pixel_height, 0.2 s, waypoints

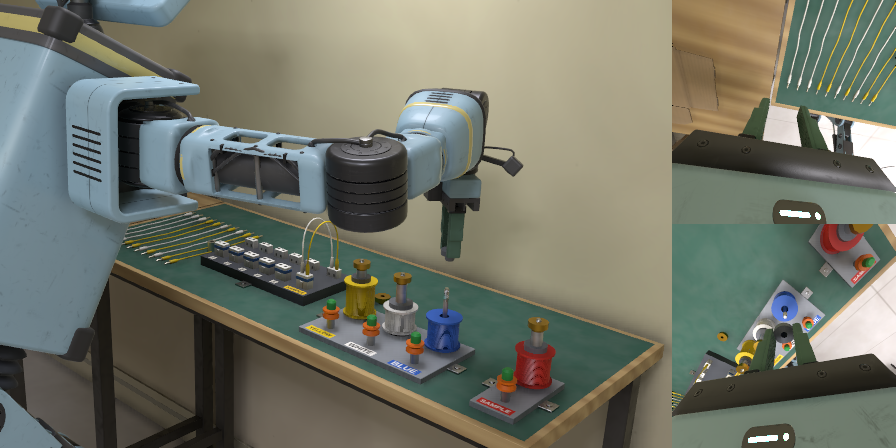R 192 423 1236, 0 100 0, 13 0 -99, 25. L -491 444 1770, -1 100 0, 73 0 -69, 39. Base. Camera 605, 1 30 95, 100 -3 0

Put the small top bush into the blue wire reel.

R449251172501502500476 L099163161500500499500 B500501500
